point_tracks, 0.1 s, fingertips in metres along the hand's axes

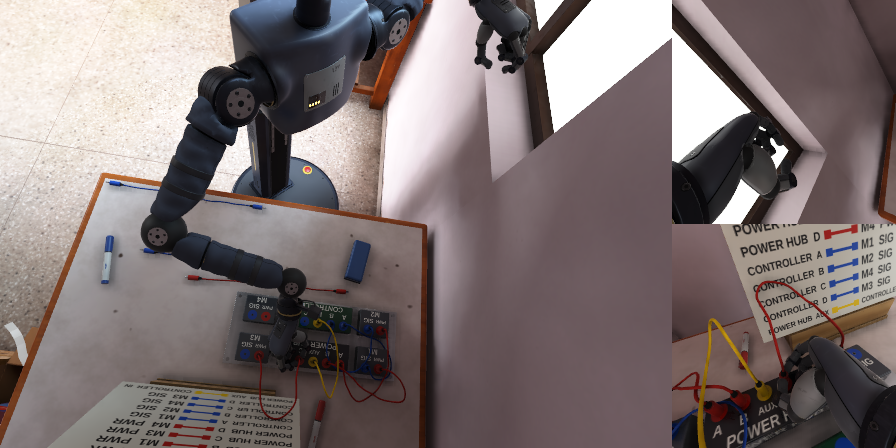R -93 356 920, 39 73 56, -68 64 -36, 3, tips 19 34 106, 18 59 108, 6 46 63, -10 43 55, -22 42 51. L 327 -310 722, 17 69 71, -62 -48 62, 12, tips 17 -28 106, 17 -66 108, 6 -43 74, -10 -40 66, -21 -39 60. Base. Camera 1044, 16 -35 -92
0: (276.8, 334.3, 0.853)
1: (302.3, 356.6, 0.924)
2: (296.0, 363.5, 0.916)
3 thumb: (0.019, 0.034, 0.106)
4 index: (0.018, 0.059, 0.108)
5 middle: (0.006, 0.046, 0.063)
6 ring: (-0.010, 0.043, 0.055)
7 little: (-0.022, 0.042, 0.051)
10: (505.5, 5.0, 0.637)
11: (488.7, 69.3, 0.732)
12: (502.9, 72.8, 0.712)
13 thumb: (0.017, -0.028, 0.106)
14 index: (0.017, -0.066, 0.108)
15 middle: (0.006, -0.043, 0.074)
16 ring: (-0.010, -0.040, 0.066)
17 little: (-0.021, -0.039, 0.060)
base: (0.000, 0.000, 0.000)

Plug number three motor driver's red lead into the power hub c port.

0: (277.8, 334.4, 0.860)
1: (302.6, 356.7, 0.931)
2: (297.2, 362.6, 0.924)
3 thumb: (0.020, 0.051, 0.097)
4 index: (0.022, 0.042, 0.097)
6 ring: (-0.010, 0.044, 0.056)
7 little: (-0.021, 0.042, 0.051)
10: (505.7, 5.6, 0.637)
11: (488.9, 69.9, 0.732)
12: (503.1, 73.4, 0.712)
16 ring: (-0.010, -0.040, 0.067)
